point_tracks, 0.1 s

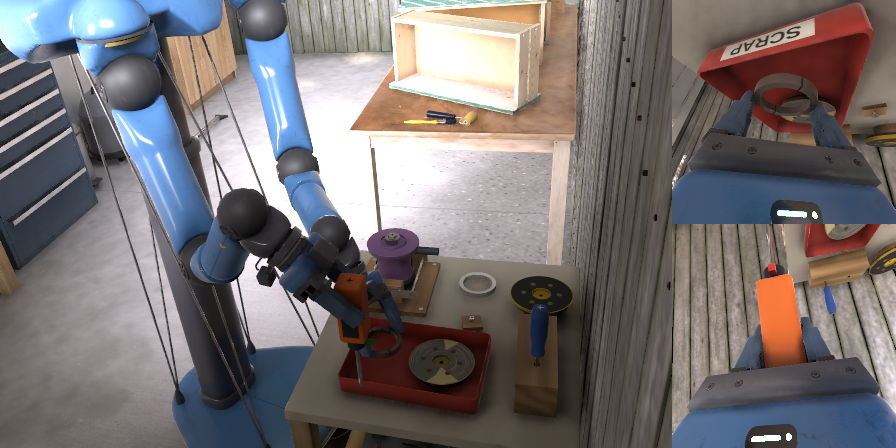R 35 124 1005, 77 62 14, 28 -53 80, 46. L 89 220 1280, 45 89 8, 73 -42 53, 79. Base. Camera 1720, -11 -85 -51
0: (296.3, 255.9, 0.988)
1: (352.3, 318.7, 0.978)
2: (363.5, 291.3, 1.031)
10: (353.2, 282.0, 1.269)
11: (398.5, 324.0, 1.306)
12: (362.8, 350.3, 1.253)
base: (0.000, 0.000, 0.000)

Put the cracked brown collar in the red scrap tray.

0: (296.0, 254.8, 0.989)
1: (352.9, 315.5, 0.982)
2: (362.4, 292.2, 1.027)
10: (354.8, 294.4, 1.284)
11: (397.9, 337.1, 1.317)
12: (366.0, 360.8, 1.270)
